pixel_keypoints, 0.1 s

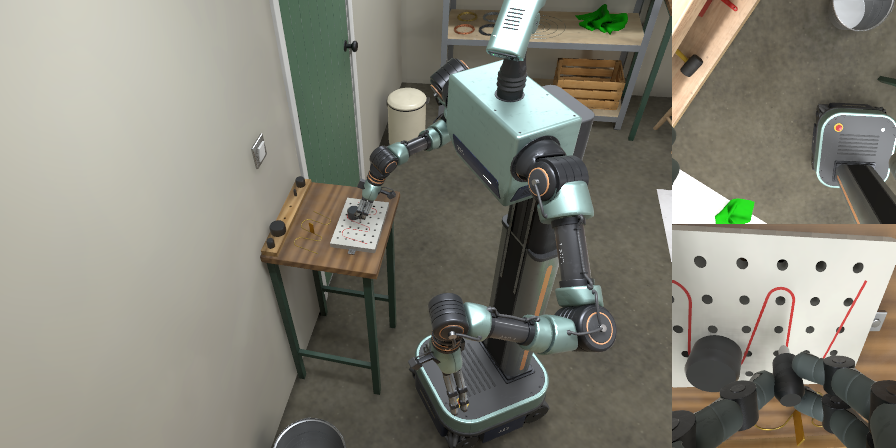R 85 -41 1861, -28 68 67, -16 66 -74, 8, tips 0 -12 145, 12 13 147, -12 12 146. L 238 345 1200, 10 71 70, -34 -64 69, 126, tips 0 75 145, 12 -74 147, -12 -74 147. Base. Camera 1376, -9 -71 -70

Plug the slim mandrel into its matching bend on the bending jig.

R540451506529486503528491507t500513494i500487495m500491497 L607686500 B500500500
